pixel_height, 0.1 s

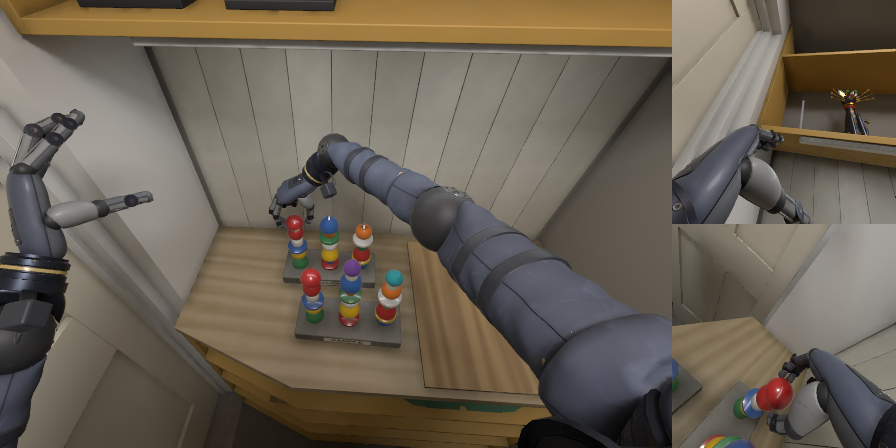R -107 571 540, 0 100 0, -100 0 -7, 50, tips 14 14 124, 24 79 125, 6 79 125, -10 40 66, -22 39 60. L -293 234 327, 49 3 87, 48 82 -30, 96, tips 15 12 123, 21 -106 124, 4 -106 125, -13 -107 122, -28 -104 102. Camera 788, 0 73 68, 100 0 0

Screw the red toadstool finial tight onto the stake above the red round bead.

R294220217500490500501t500500500i500500500m500499500r500500500l500500500 L108160554
